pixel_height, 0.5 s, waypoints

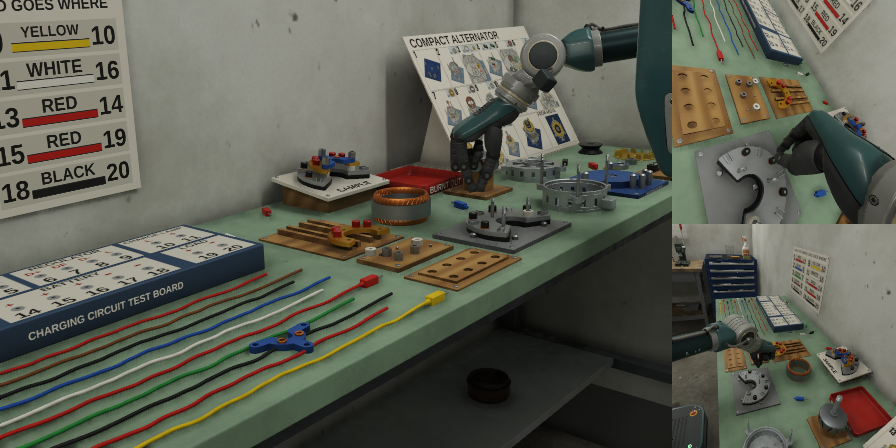R 217 289 1269, 0 100 -1, -100 0 2, 0, tips 15 41 124, 17 54 126, 7 44 75, -10 40 66, -21 39 59. Base. Camera 368, -1 27 96, 100 4 0

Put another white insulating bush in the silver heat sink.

R466185078500484500502t500490500i499509500m500500499r500500499l500500500 B500500500
